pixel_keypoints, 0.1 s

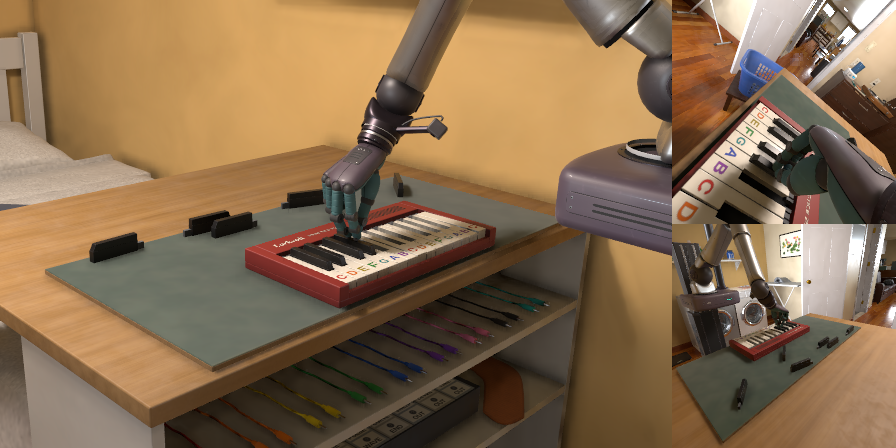R 30 11 1299, -3 95 31, -69 21 -70, 0, tips 15 43 124, 23 50 124, 6 51 124, -10 40 64, -21 39 58. Base. Camera 496, 3 -95 -32

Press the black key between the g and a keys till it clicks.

R521414504522520504513524504t501503499i500500500m500499500r500500497l501500499 B500500500
